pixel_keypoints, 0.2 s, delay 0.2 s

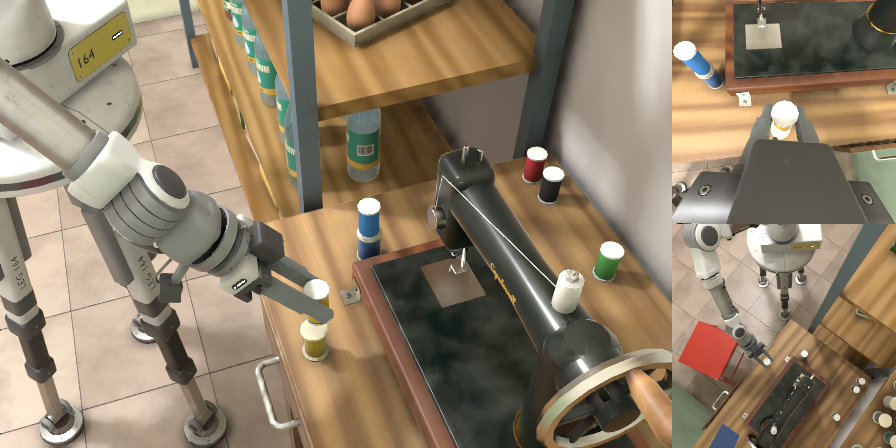R -19 87 870, 66 44 61, 14 72 -68, 27. Camera 801, -3 -68 -73

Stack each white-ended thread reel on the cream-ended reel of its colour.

R401552508476606497477626519
